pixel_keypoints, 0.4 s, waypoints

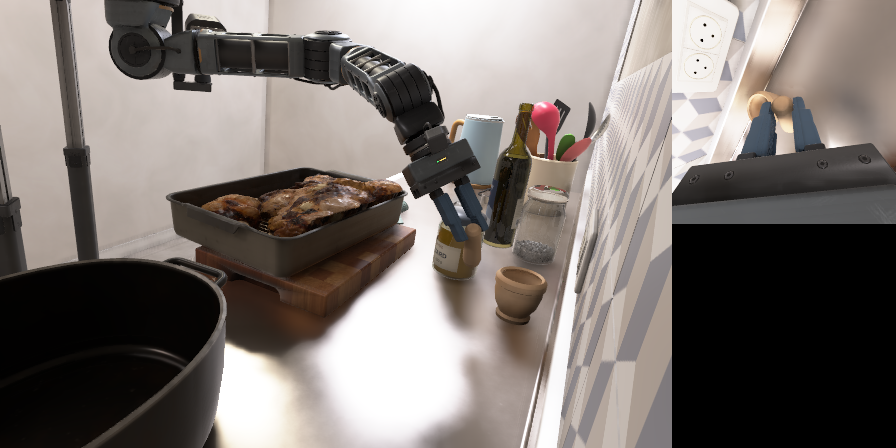R 196 7 651, 44 90 -3, -90 43 -8, 23. Camera 360, 8 -94 -33

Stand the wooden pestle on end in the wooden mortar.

R616394551669481547658494515
